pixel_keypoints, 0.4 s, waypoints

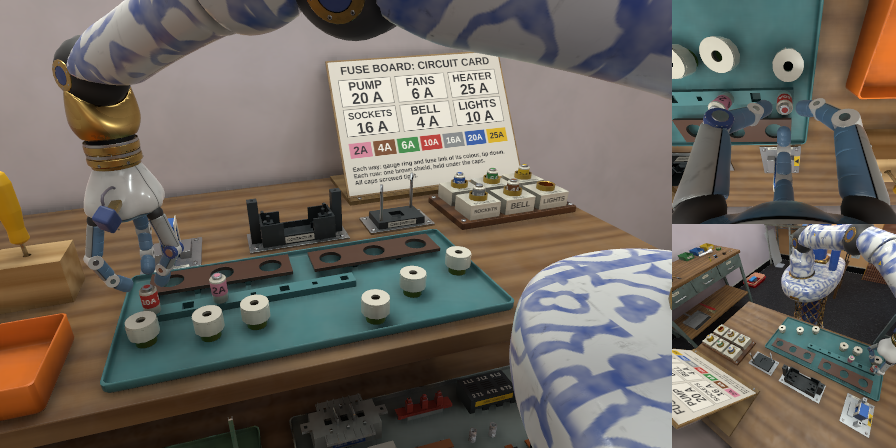R -251 65 582, 4 91 41, -96 -8 27, 32, tips 0 -24 147, 21 12 146, -21 12 147. Base. Camera 371, -4 -90 -43

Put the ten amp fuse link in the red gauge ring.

R291467516325596517299590512t500506500i496497500m504498500 B500500500
